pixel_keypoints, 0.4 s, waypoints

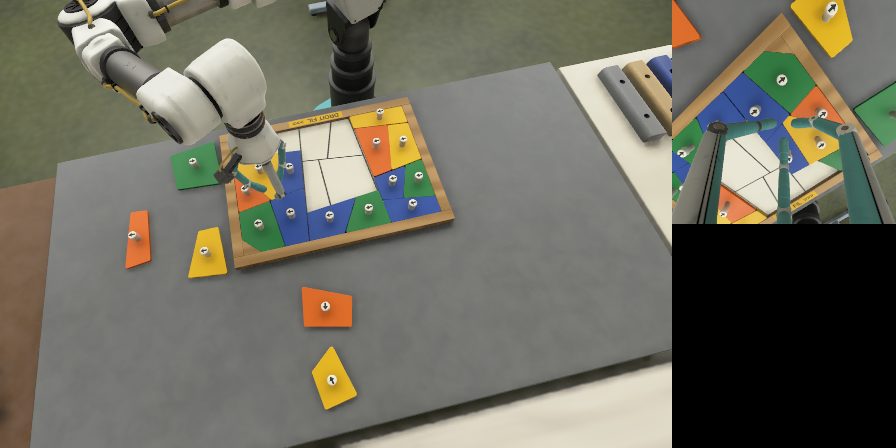R -130 -75 722, 3 38 92, -54 -77 34, 26, tips 0 -20 199, 16 10 199, -17 10 199. Base. Camera 700, -4 -38 -92

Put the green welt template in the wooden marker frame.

R349353550372422540373391545t500499500i502501500m499500500 B500500500
